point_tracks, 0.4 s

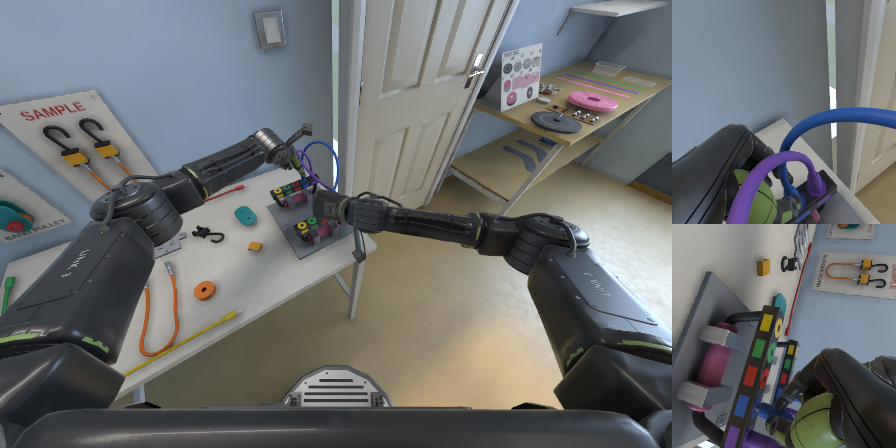R -18 -51 665, 8 -23 97, -100 -3 7, 1, tips 18 35 124, 16 57 125, 7 45 63, -10 43 56, -22 42 51. L -115 -181 757, 35 47 81, 34 74 -58, 3, tips 15 -32 124, 16 -58 126, 7 -43 74, -10 -40 66, -21 -40 59. Base. Head 0 50. Camera 1386, 0 -64 -77
0: (324.0, 213.4, 0.548)
1: (332.5, 205.9, 0.664)
2: (325.4, 205.7, 0.666)
3: (0.018, 0.035, 0.124)
4: (0.016, 0.057, 0.125)
5: (0.007, 0.045, 0.063)
6: (-0.010, 0.043, 0.056)
7: (-0.022, 0.042, 0.051)
10: (281.4, 142.6, 0.660)
11: (301.7, 171.6, 0.750)
12: (300.0, 167.5, 0.764)
13: (0.015, -0.032, 0.124)
14: (0.016, -0.058, 0.126)
15: (0.007, -0.043, 0.074)
16: (-0.010, -0.040, 0.066)
17: (-0.021, -0.040, 0.059)
base: (0.000, 0.000, 0.000)
head: (0.001, 0.872)

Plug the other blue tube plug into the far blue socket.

0: (324.1, 213.8, 0.550)
1: (332.5, 206.3, 0.666)
2: (325.8, 206.1, 0.667)
3: (0.022, 0.067, 0.108)
4: (0.023, 0.025, 0.108)
6: (-0.010, 0.043, 0.055)
7: (-0.021, 0.041, 0.052)
10: (281.5, 143.8, 0.662)
11: (301.7, 172.3, 0.753)
12: (300.2, 168.8, 0.765)
13: (0.018, -0.063, 0.111)
14: (0.022, -0.028, 0.110)
15: (0.007, -0.043, 0.071)
16: (-0.010, -0.040, 0.063)
17: (-0.021, -0.040, 0.057)
